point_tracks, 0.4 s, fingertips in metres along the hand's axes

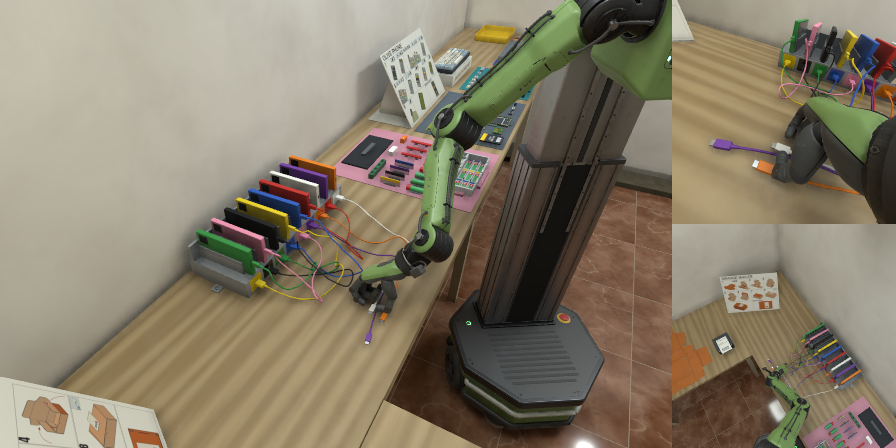R 80 200 1009, -14 93 33, -89 -27 38, 13, tips 17 27 106, 18 67 108, 6 44 74, -10 40 66. Base. Camera 789, -2 -78 -63
0: (378.0, 262.0, 0.969)
1: (375.8, 310.7, 1.002)
2: (362.8, 305.8, 1.015)
3 thumb: (0.017, 0.027, 0.106)
4 index: (0.018, 0.067, 0.108)
5 middle: (0.006, 0.044, 0.074)
6 ring: (-0.010, 0.040, 0.066)
base: (0.000, 0.000, 0.000)

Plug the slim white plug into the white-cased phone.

0: (375.8, 262.2, 0.973)
1: (373.5, 310.6, 1.007)
2: (360.6, 305.8, 1.019)
3 thumb: (0.017, 0.028, 0.107)
4 index: (0.017, 0.068, 0.107)
5 middle: (0.006, 0.044, 0.073)
